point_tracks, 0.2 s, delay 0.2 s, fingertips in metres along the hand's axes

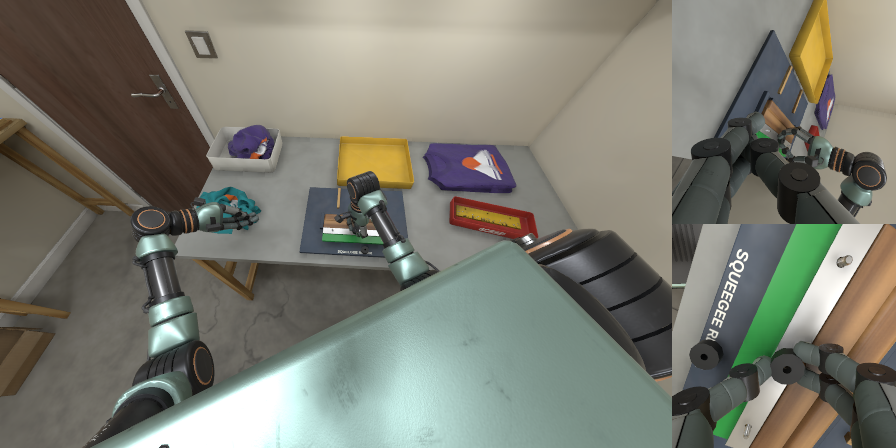R 73 22 810, 0 53 85, -44 -76 48, 15, tips 0 -16 144, 12 16 145, -12 16 146. L -252 -36 667, 69 -17 70, 40 -71 -57, 0, tips 0 -28 139, 12 -24 156, -12 -19 154. Base. Camera 1554, 0 -53 -85
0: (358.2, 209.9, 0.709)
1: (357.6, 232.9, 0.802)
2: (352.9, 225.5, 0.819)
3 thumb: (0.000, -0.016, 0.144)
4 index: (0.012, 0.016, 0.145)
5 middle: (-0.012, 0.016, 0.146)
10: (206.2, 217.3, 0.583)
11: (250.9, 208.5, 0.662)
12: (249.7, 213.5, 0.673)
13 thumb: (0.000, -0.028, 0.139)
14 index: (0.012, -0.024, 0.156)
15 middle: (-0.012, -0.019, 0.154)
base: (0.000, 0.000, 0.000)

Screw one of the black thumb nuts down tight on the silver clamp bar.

0: (357.5, 209.8, 0.708)
1: (353.5, 231.3, 0.805)
2: (355.8, 227.0, 0.814)
3 thumb: (0.000, 0.016, 0.125)
4 index: (0.012, -0.010, 0.132)
5 middle: (-0.012, -0.011, 0.132)
10: (206.1, 217.4, 0.583)
11: (250.8, 208.5, 0.661)
12: (249.6, 213.5, 0.673)
13 thumb: (0.000, -0.035, 0.134)
14 index: (0.012, -0.018, 0.154)
15 middle: (-0.012, -0.014, 0.152)
